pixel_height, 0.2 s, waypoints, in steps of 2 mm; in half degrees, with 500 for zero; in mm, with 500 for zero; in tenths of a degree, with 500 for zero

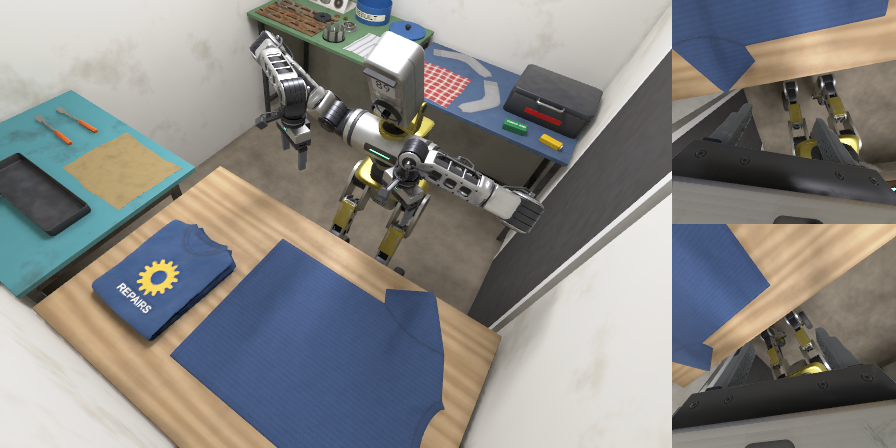R -64 723 779, 0 100 0, -54 0 84, 85. L 229 776 639, -1 100 0, -54 -1 84, 85. Base. Camera 1841, 7 80 60, 100 -8 0

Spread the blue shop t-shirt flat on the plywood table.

R288165548500528500493 L402223519499528499492 B500500500
